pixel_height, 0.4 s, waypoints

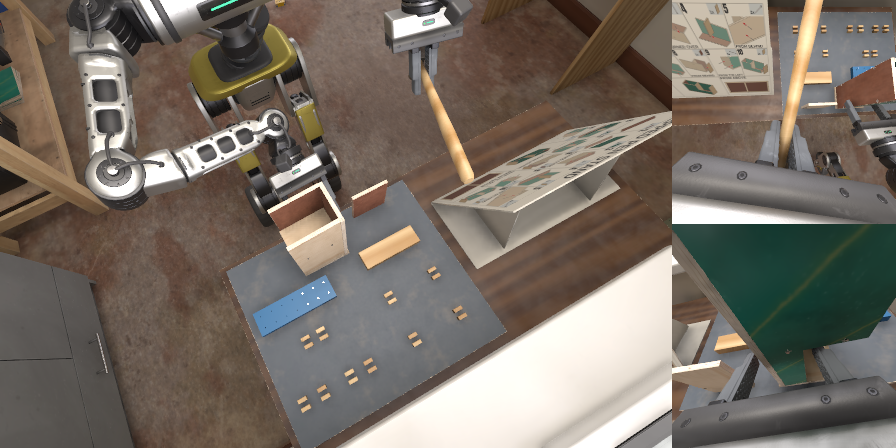R -78 690 274, 43 53 -74, -86 0 -50, 71. L 123 491 437, 12 92 -38, -97 4 -23, 12. Base. Camera 806, -6 94 34, 100 6 0

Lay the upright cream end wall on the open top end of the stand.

R303182158500499499500 L422083316500500500488 B500500500
